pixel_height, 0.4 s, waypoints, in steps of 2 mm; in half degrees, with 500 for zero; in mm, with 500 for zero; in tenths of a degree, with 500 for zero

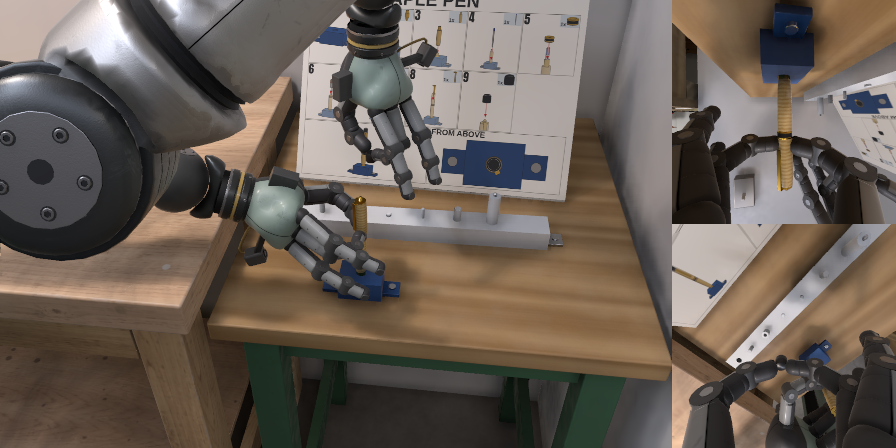R 30 444 718, -1 100 2, 64 2 -77, 7, tips 0 -16 130, 23 88 140, 0 9 131, -23 87 140. L 16 489 619, 93 37 0, 3 -9 100, 9, tips 0 15 129, 23 -77 145, 0 -12 131, -23 -77 145. Base. Camera 1405, -2 61 79, 100 4 0

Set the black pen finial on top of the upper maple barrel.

R365168496500468501493t500506496i500491505m500491495r500491505 L364230458501500500491t500486493i500499500m500529472r500499500 B500500500
